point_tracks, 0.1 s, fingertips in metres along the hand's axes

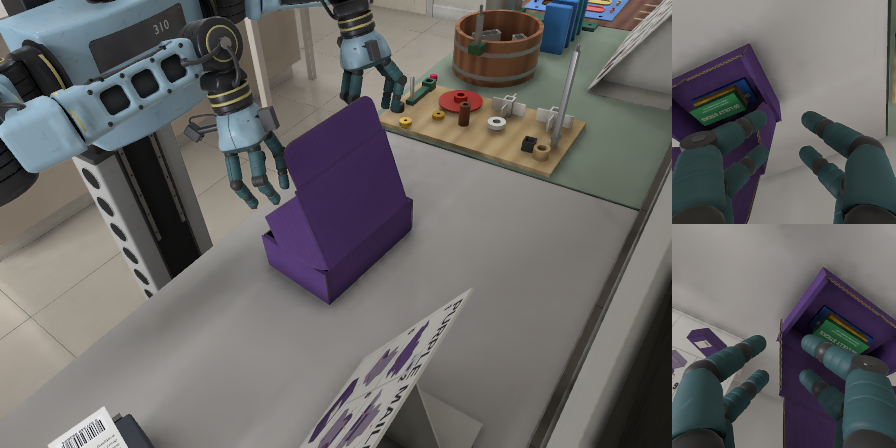R -104 -52 771, 28 84 47, 21 -53 82, 30, tips 19 -23 131, 19 23 131, -19 23 131, -19 -22 131. L 76 -209 911, 28 83 48, 88 -42 21, 29, tips 19 23 131, 19 -23 131, -19 -22 131, -19 23 131. Base. Camera 1486, -8 -73 -67
0: (237.6, 115.5, 0.715)
1: (261.5, 197.2, 0.750)
2: (272.0, 181.7, 0.791)
3 thumb: (0.019, -0.023, 0.131)
4 index: (0.019, 0.023, 0.131)
5 middle: (-0.019, 0.023, 0.131)
6 ring: (-0.019, -0.022, 0.131)
10: (360.0, 40.4, 0.854)
11: (388.9, 102.1, 0.916)
12: (365.2, 112.3, 0.906)
13 thumb: (0.019, 0.023, 0.131)
14 index: (0.019, -0.023, 0.131)
15 middle: (-0.019, -0.022, 0.131)
16 ring: (-0.019, 0.023, 0.131)
base: (0.000, 0.000, 0.000)

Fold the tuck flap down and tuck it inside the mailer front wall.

0: (238.4, 122.2, 0.714)
1: (262.2, 203.8, 0.748)
2: (272.7, 187.9, 0.790)
6 ring: (-0.019, -0.023, 0.131)
10: (349.1, 57.4, 0.840)
11: (379.7, 116.9, 0.908)
12: (357.8, 129.1, 0.892)
15 middle: (-0.019, -0.023, 0.131)
